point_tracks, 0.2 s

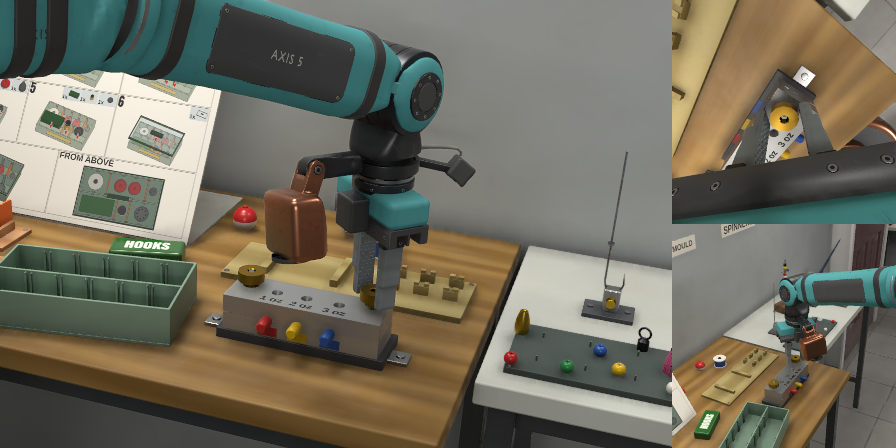R 40 70 1155, -6 92 39, 49 37 -79, 34. Camera 581, 6 -92 -39
0: (382.0, 183.3, 1.109)
1: (360.0, 278.2, 1.177)
2: (386.3, 299.3, 1.134)

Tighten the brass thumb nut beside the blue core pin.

0: (381.9, 183.4, 1.109)
1: (360.8, 280.2, 1.172)
2: (385.2, 297.4, 1.138)
